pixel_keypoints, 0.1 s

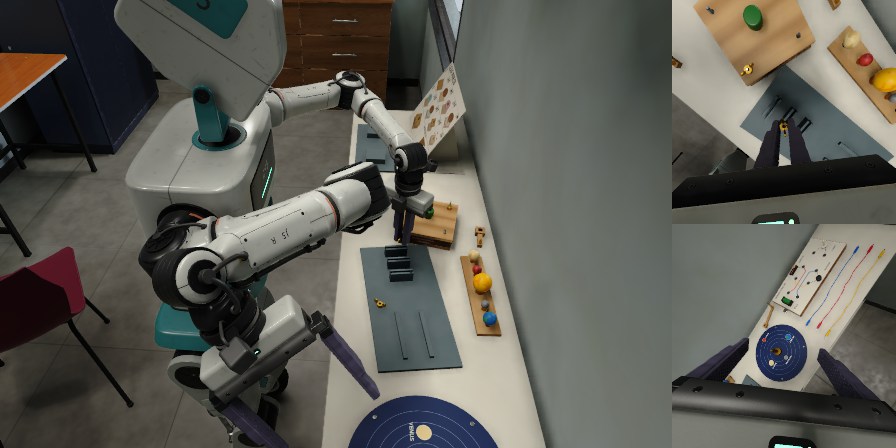R -14 247 599, 55 74 40, -81 58 4, 128. L 179 37 1275, 1 75 66, 77 42 -48, 15. Base. Camera 986, -1 -75 -67

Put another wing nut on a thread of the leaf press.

L572446524572498527565496519 B500500500
